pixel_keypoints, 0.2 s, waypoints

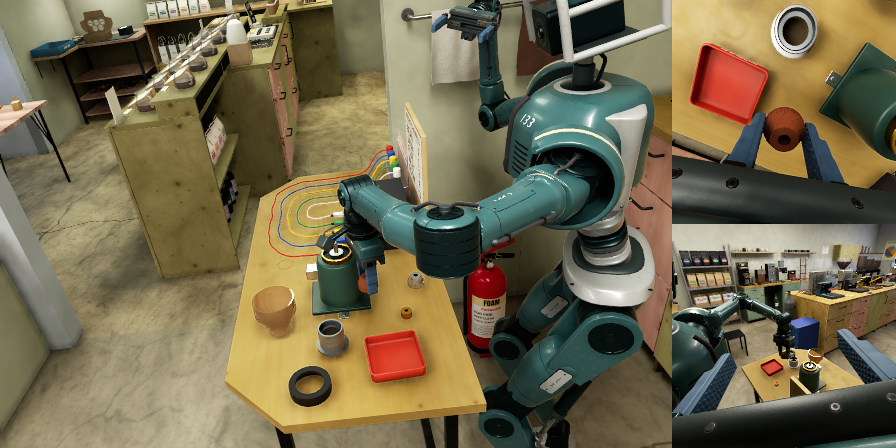R 298 -468 1259, -51 55 -66, -86 -35 38, 110. L 67 120 1074, 12 85 51, -29 -46 84, 40. Base. Camera 798, -12 -85 -51

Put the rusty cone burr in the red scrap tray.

R637192500 L538548480540609478546631484 B500500500
